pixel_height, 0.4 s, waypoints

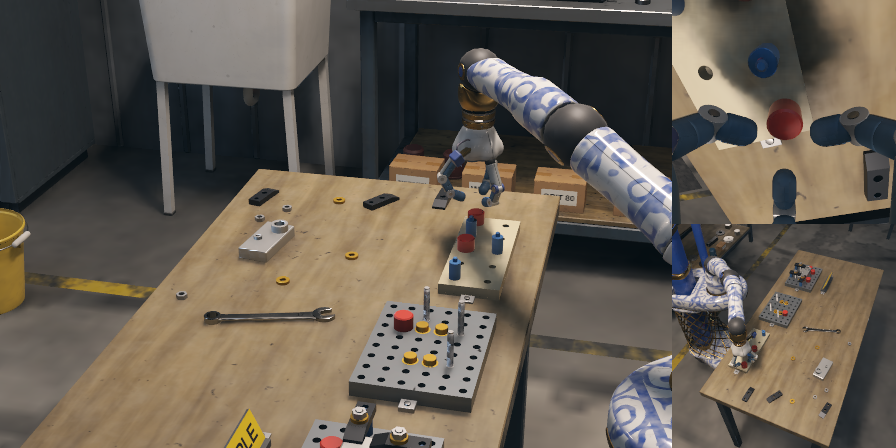R 240 877 1884, 1 100 -1, -48 2 87, 41, tips 0 -29 133, 25 14 133, -25 15 133. Base. Camera 944, -1 44 90, 100 2 0

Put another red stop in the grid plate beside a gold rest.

R475217030502500500500t500500500i500500500m500500500
